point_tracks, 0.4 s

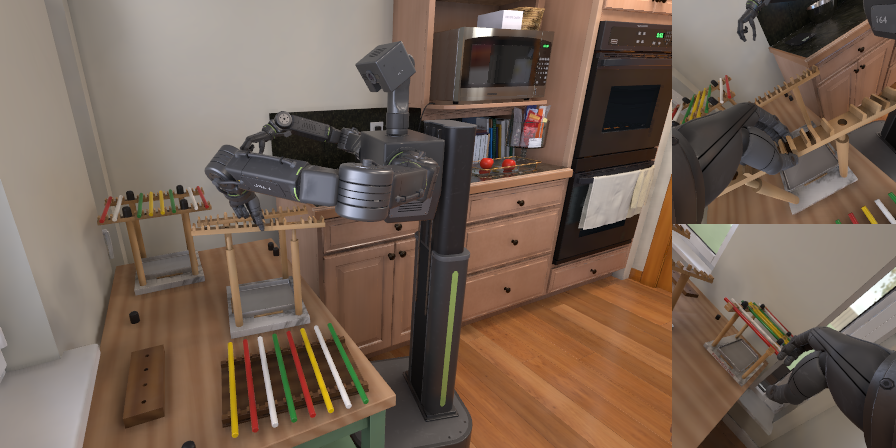R -328 -254 1463, -28 96 10, -73 -14 -67, 37, tips 12 14 105, 20 64 105, 5 64 106, -8 33 55, -18 32 50. L -184 0 924, 30 86 42, 30 33 -89, 16, tips 12 -25 105, 19 -54 106, 5 -54 105, -9 -35 48, -18 -35 43. Base. Camera 614, -2 -94 -35
0: (258.2, 126.9, 1.451)
1: (256.6, 159.3, 1.482)
2: (243.6, 155.4, 1.444)
3: (0.012, 0.014, 0.105)
4: (0.020, 0.064, 0.105)
5: (0.005, 0.064, 0.106)
6: (-0.008, 0.033, 0.055)
7: (-0.018, 0.032, 0.050)
10: (239.9, 178.3, 0.874)
11: (260.5, 225.5, 0.908)
12: (258.6, 220.5, 0.941)
13: (0.012, -0.025, 0.105)
14: (0.019, -0.054, 0.106)
15: (0.005, -0.054, 0.105)
16: (-0.009, -0.035, 0.048)
17: (-0.018, -0.035, 0.043)
base: (0.000, 0.000, 0.000)

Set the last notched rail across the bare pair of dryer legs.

0: (258.3, 126.9, 1.451)
1: (256.7, 159.3, 1.482)
2: (243.6, 155.4, 1.443)
7: (-0.018, 0.033, 0.049)
10: (238.0, 183.6, 0.875)
11: (260.6, 228.1, 0.918)
12: (259.3, 225.0, 0.937)
13: (0.015, -0.049, 0.095)
14: (0.017, -0.039, 0.100)
15: (0.004, -0.044, 0.100)
16: (-0.009, -0.035, 0.047)
17: (-0.018, -0.034, 0.043)
